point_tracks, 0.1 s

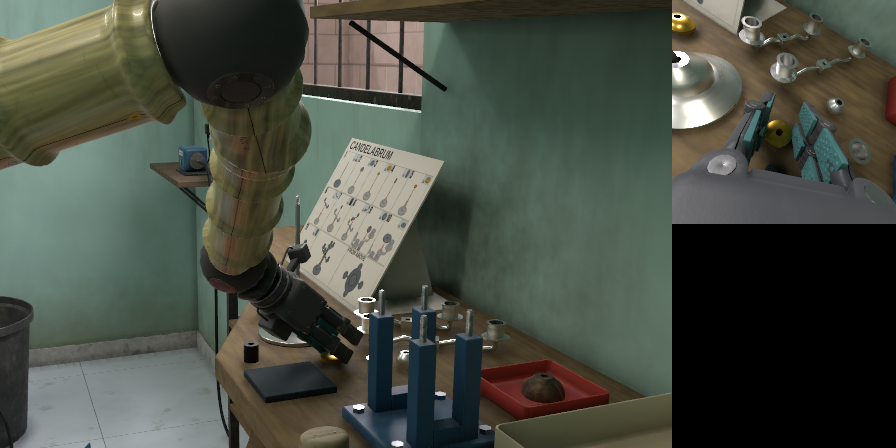R 0 168 1210, 57 53 63, 66 15 -73, 34. Camera 1259, 1 -98 -20
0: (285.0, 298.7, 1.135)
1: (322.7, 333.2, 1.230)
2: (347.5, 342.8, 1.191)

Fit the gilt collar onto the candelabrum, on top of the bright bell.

0: (284.2, 280.8, 1.131)
1: (324.5, 317.5, 1.223)
2: (346.2, 325.7, 1.187)
